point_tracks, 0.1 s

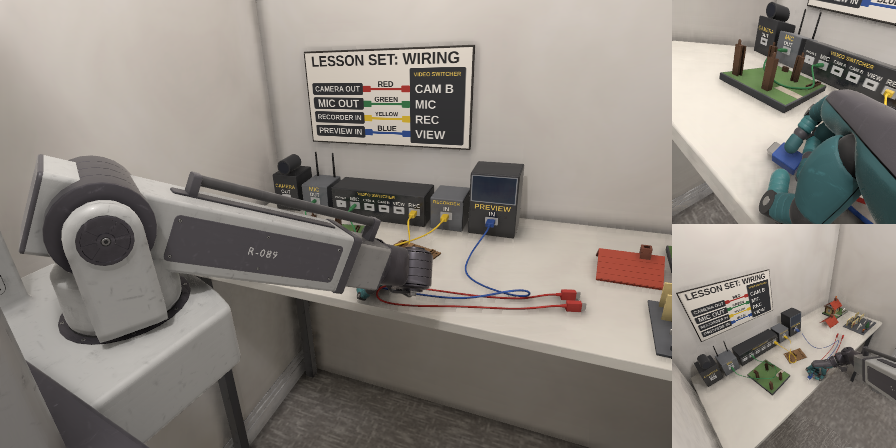R 51 143 1067, -39 69 61, -2 -67 74, 5, tips 18 30 104, 18 65 105, 6 36 87, -9 31 78, -18 32 70. Base. Camera 596, -8 -90 -43
0: (380.7, 251.5, 0.994)
1: (357.5, 290.1, 1.058)
2: (357.0, 281.5, 1.077)
3: (0.018, 0.030, 0.104)
4: (0.018, 0.065, 0.105)
5: (0.006, 0.036, 0.087)
6: (-0.009, 0.031, 0.078)
7: (-0.018, 0.032, 0.070)
base: (0.000, 0.000, 0.000)

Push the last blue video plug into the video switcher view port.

0: (381.7, 250.0, 1.001)
1: (358.6, 288.6, 1.065)
2: (358.1, 280.1, 1.084)
3: (0.018, 0.031, 0.104)
7: (-0.018, 0.032, 0.071)
